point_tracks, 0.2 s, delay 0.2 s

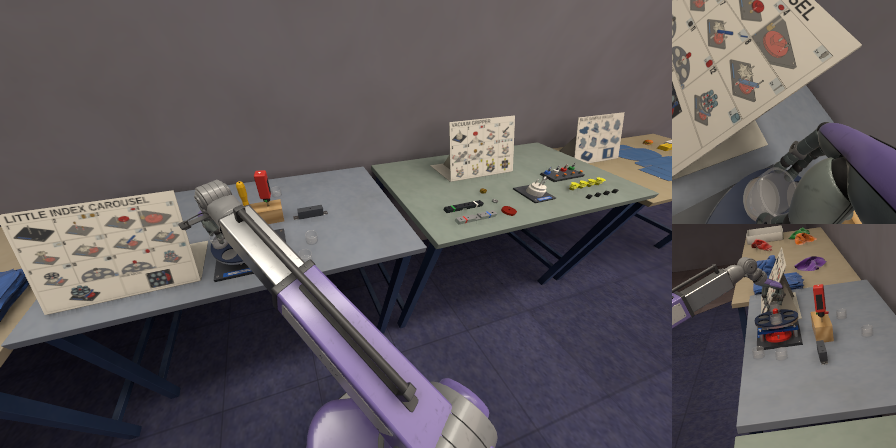R -395 36 740, 0 74 67, -72 -46 51, 42, tips 16 14 122, 24 70 123, 7 71 123, -8 29 68, -18 31 61. Base. Camera 644, 0 -74 -67
0: (200.9, 204.9, 0.660)
1: (219.7, 238.5, 0.724)
2: (211.2, 229.4, 0.756)
3: (0.016, 0.014, 0.122)
4: (0.024, 0.070, 0.123)
5: (0.007, 0.071, 0.123)
6: (-0.008, 0.029, 0.068)
7: (-0.018, 0.031, 0.061)
base: (0.000, 0.000, 0.000)

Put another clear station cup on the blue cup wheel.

0: (201.9, 206.9, 0.669)
1: (219.3, 238.8, 0.737)
2: (212.9, 231.9, 0.761)
3: (0.016, 0.023, 0.121)
4: (0.023, 0.064, 0.123)
5: (0.006, 0.067, 0.122)
6: (-0.009, 0.029, 0.067)
7: (-0.016, 0.031, 0.062)
